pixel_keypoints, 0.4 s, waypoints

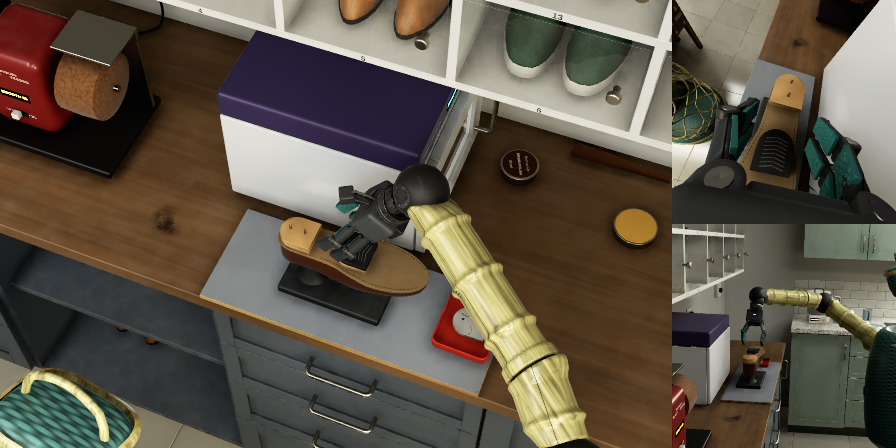R 10 10 1908, -52 26 81, 40 -77 50, 71. Camera 1783, -2 -56 -83

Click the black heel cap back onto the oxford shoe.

R559495505506552503526490503
